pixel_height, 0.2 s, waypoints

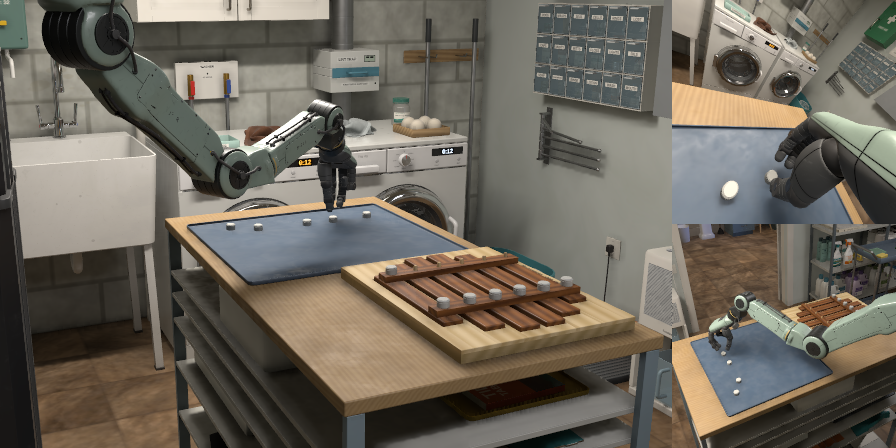R -8 514 2060, 0 100 -1, 30 1 95, 25, tips 19 34 149, 31 78 150, 8 78 150, -13 49 79. Base. Camera 568, 0 27 96, 100 0 0

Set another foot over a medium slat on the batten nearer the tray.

R332202052501500500501t500499500i500500500m500500500r500500500 B500500500
